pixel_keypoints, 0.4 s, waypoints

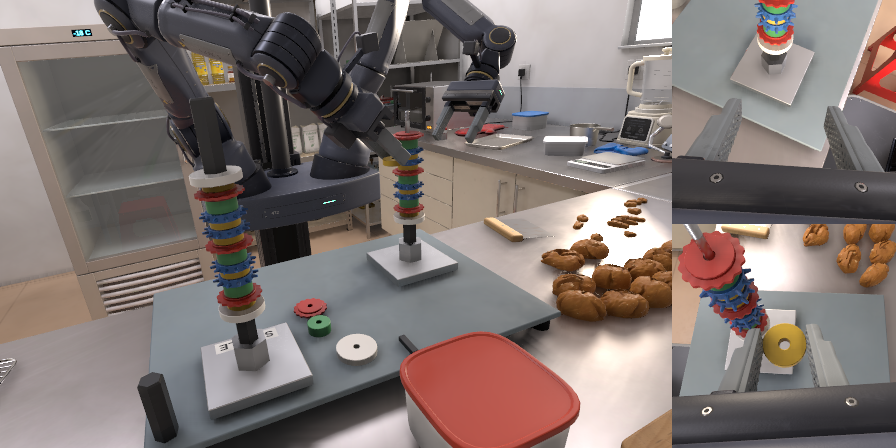R 89 -110 637, 67 48 56, 49 28 -82, 35. L 242 -184 834, -47 87 -17, -66 -22 72, 67. Base. Camera 1213, -8 -93 -36

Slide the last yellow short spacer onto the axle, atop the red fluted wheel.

R515229514554311508572311521 L639295500598364500635367500 B500500500
